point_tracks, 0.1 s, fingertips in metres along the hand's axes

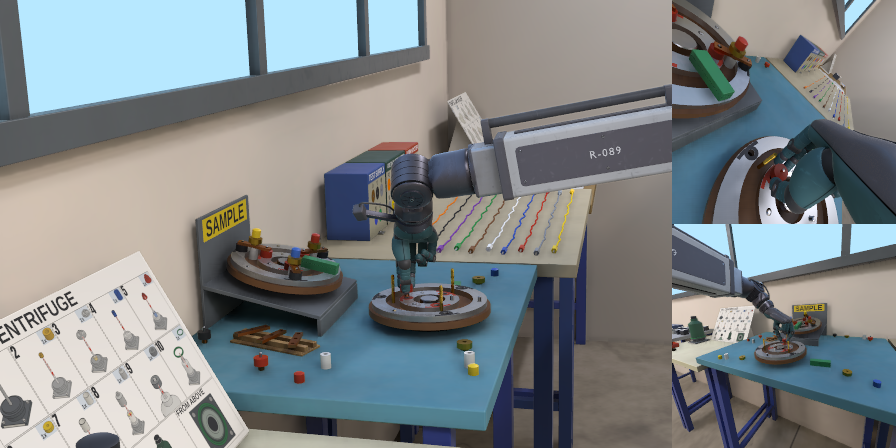R 123 104 1657, 3 98 21, 10 -21 97, 15, tips 15 33 122, 24 63 123, 6 63 123, -8 28 64, -17 31 57. Base. Camera 1369, -4 -98 -21
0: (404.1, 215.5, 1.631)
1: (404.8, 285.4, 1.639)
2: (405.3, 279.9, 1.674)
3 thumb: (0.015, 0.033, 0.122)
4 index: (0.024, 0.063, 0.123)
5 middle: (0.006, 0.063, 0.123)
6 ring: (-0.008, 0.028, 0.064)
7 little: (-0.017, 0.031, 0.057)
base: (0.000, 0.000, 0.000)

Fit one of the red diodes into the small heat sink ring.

0: (405.0, 217.8, 1.631)
1: (405.2, 286.4, 1.647)
2: (405.5, 283.2, 1.667)
3 thumb: (0.016, 0.044, 0.118)
4 index: (0.023, 0.057, 0.121)
5 middle: (0.006, 0.057, 0.120)
6 ring: (-0.008, 0.028, 0.063)
7 little: (-0.016, 0.031, 0.058)
